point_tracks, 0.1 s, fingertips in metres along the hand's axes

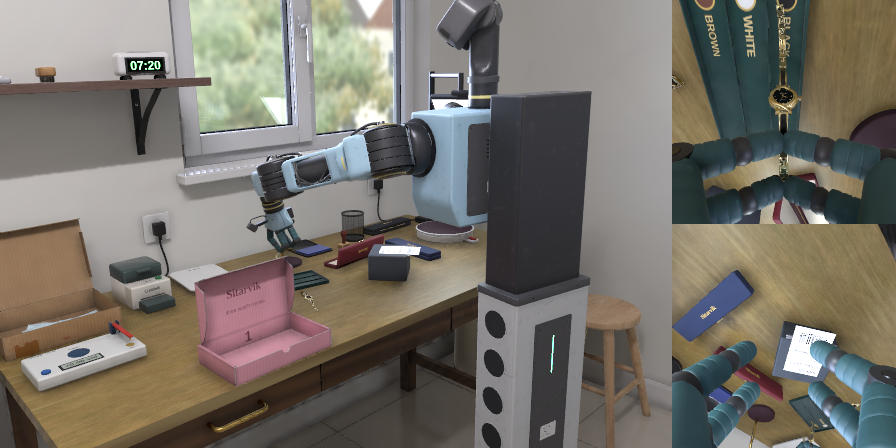R 289 -96 1744, -18 93 31, 1 32 -95, 39, tips 19 -28 131, 19 27 131, -19 28 131, -19 -28 131. L -140 81 1730, 24 90 35, -51 -19 84, 0, tips 19 6 108, 19 -7 108, -19 -7 108, -19 7 109. Base. Camera 584, -3 -97 -25
0: (444.7, 149.4, 1.707)
1: (433.2, 187.0, 1.772)
2: (436.6, 192.4, 1.716)
3 thumb: (0.019, -0.028, 0.131)
4 index: (0.019, 0.027, 0.131)
5 middle: (-0.019, 0.028, 0.131)
6 ring: (-0.019, -0.028, 0.131)
10: (274.9, 213.2, 1.687)
11: (284.8, 250.4, 1.738)
12: (287.9, 252.0, 1.721)
13 thumb: (0.019, 0.006, 0.108)
14 index: (0.019, -0.007, 0.108)
15 middle: (-0.019, -0.007, 0.108)
16 ring: (-0.019, 0.007, 0.109)
base: (0.000, 0.000, 0.000)

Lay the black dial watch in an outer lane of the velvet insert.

0: (444.7, 149.4, 1.707)
1: (433.2, 186.9, 1.773)
2: (436.7, 192.5, 1.716)
4 index: (0.019, 0.028, 0.131)
10: (280.4, 216.3, 1.697)
11: (290.1, 253.2, 1.748)
12: (293.3, 254.9, 1.732)
13 thumb: (0.019, 0.003, 0.107)
14 index: (0.019, -0.003, 0.105)
15 middle: (-0.019, -0.002, 0.105)
16 ring: (-0.019, 0.002, 0.105)
